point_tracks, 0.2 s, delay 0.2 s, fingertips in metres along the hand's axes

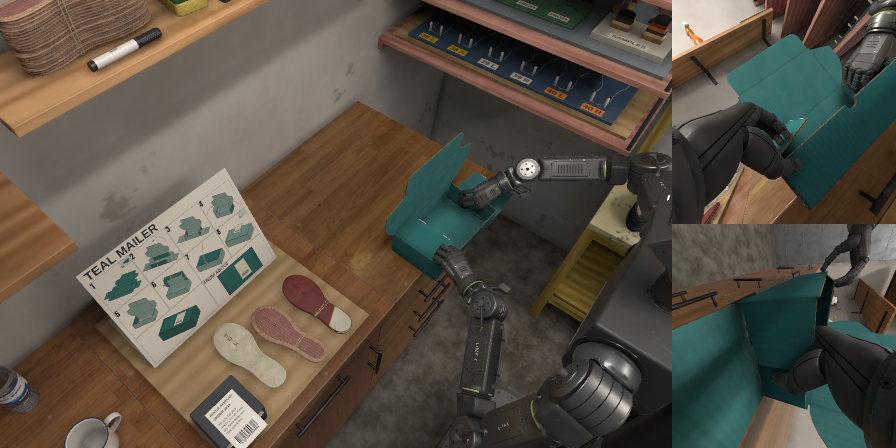R 390 -67 1490, -57 9 82, -61 63 -49, 0, tips 13 32 103, 18 43 105, 3 42 104, -10 41 101, -23 40 91. L 294 93 1307, -24 -4 97, 33 93 12, 29, tips 13 -17 104, 18 -59 106, 3 -58 105, -11 -53 102, -24 -55 92. Base. Camera 2082, 1 -61 -79
0: (497.0, 195.7, 1.392)
1: (465.3, 198.9, 1.495)
2: (462.2, 202.9, 1.485)
3 thumb: (0.013, 0.032, 0.103)
4 index: (0.018, 0.043, 0.105)
5 middle: (0.003, 0.042, 0.104)
6 ring: (-0.010, 0.041, 0.101)
7 little: (-0.023, 0.040, 0.091)
10: (468.2, 263.5, 1.191)
11: (448.5, 266.6, 1.310)
12: (442.8, 249.4, 1.304)
13 thumb: (0.013, -0.017, 0.104)
14 index: (0.018, -0.059, 0.106)
15 middle: (0.003, -0.058, 0.105)
16 ring: (-0.011, -0.053, 0.102)
17 little: (-0.024, -0.055, 0.092)
base: (0.000, 0.000, 0.000)

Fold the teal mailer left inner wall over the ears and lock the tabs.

0: (493.8, 197.9, 1.407)
1: (462.8, 201.2, 1.510)
2: (459.7, 205.1, 1.500)
3 thumb: (0.017, 0.044, 0.099)
4 index: (0.017, 0.037, 0.103)
5 middle: (0.003, 0.040, 0.104)
6 ring: (-0.010, 0.040, 0.100)
7 little: (-0.022, 0.040, 0.091)
10: (467.8, 263.3, 1.192)
11: (448.4, 267.1, 1.312)
12: (442.3, 248.9, 1.306)
13 thumb: (0.013, -0.018, 0.104)
14 index: (0.018, -0.062, 0.106)
15 middle: (0.003, -0.063, 0.105)
16 ring: (-0.011, -0.060, 0.102)
17 little: (-0.023, -0.063, 0.092)
